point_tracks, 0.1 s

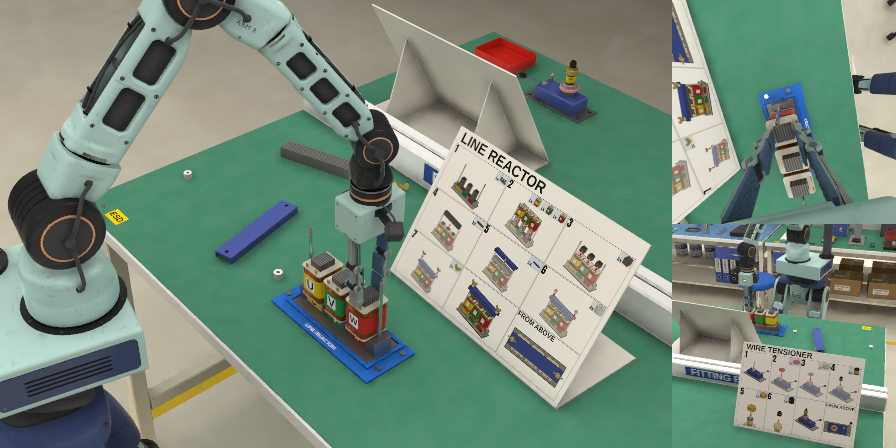R 51 99 1575, 0 80 60, -77 38 -51, 34. Base. Camera 1165, 0 -80 -61
0: (368.5, 225.4, 1.502)
1: (379.0, 277.3, 1.588)
2: (354.0, 291.1, 1.561)
base: (0.000, 0.000, 0.000)

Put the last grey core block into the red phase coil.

0: (368.5, 225.0, 1.502)
1: (381.0, 275.9, 1.590)
2: (352.0, 291.9, 1.558)
